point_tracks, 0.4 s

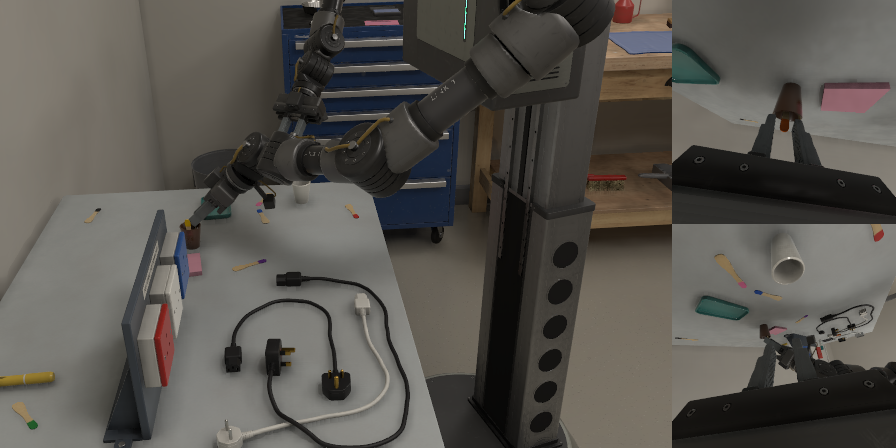R -115 -186 1669, -31 88 -36, 92 17 -36, 24. L -289 -17 1521, -69 57 44, -17 46 -87, 24. Base. Camera 753, -2 -89 -46
0: (301.9, 99.4, 1.712)
1: (276.6, 140.9, 1.677)
2: (293.8, 143.3, 1.661)
10: (233.3, 180.6, 1.469)
11: (193.6, 219.7, 1.501)
12: (200.7, 210.2, 1.540)
base: (0.000, 0.000, 0.000)

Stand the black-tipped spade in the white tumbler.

0: (302.0, 99.4, 1.712)
1: (276.7, 140.8, 1.677)
2: (293.9, 143.3, 1.661)
10: (232.9, 175.1, 1.463)
11: (193.0, 214.4, 1.496)
12: (200.2, 205.0, 1.535)
